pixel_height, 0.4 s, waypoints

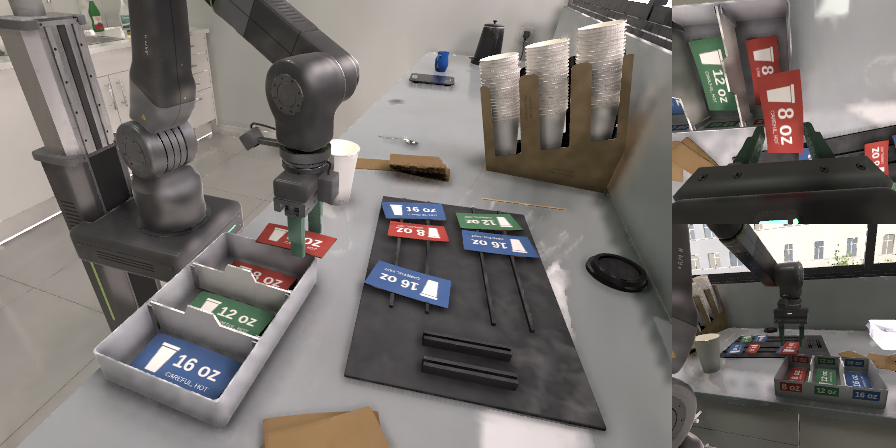R -32 345 485, 1 100 0, 34 -1 94, 55. Base. Camera 448, 2 55 83, 100 -4 0

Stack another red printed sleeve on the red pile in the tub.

R265243091499501501497 B501501500
